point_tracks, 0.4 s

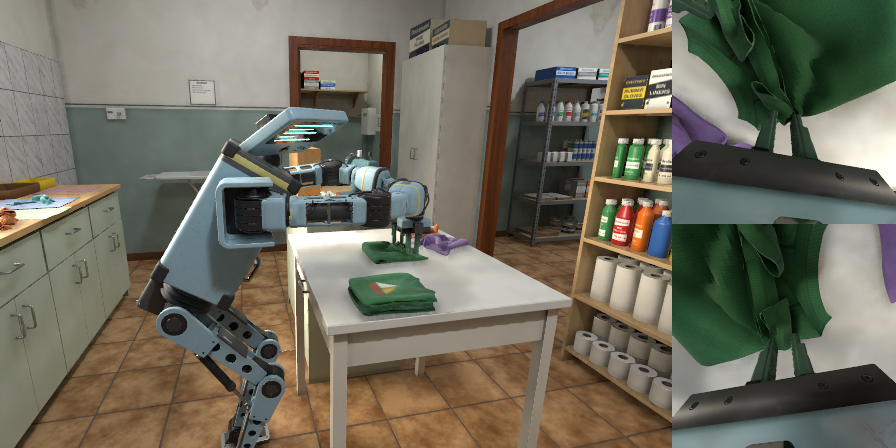R 278 98 1381, -1 97 24, 97 -5 23, 20. L 247 62 1510, 0 97 25, -90 -11 43, 20. Base. Camera 1291, 1 -97 -25
0: (413.3, 217.7, 1.352)
1: (406.2, 250.2, 1.376)
2: (416.4, 249.5, 1.385)
10: (398.1, 209.2, 1.481)
11: (392.2, 238.1, 1.519)
12: (401.9, 239.3, 1.502)
base: (0.000, 0.000, 0.000)

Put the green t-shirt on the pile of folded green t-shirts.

0: (413.6, 217.7, 1.353)
1: (406.6, 250.1, 1.377)
2: (416.7, 249.4, 1.387)
10: (398.6, 209.2, 1.479)
11: (392.7, 238.2, 1.517)
12: (402.3, 239.4, 1.500)
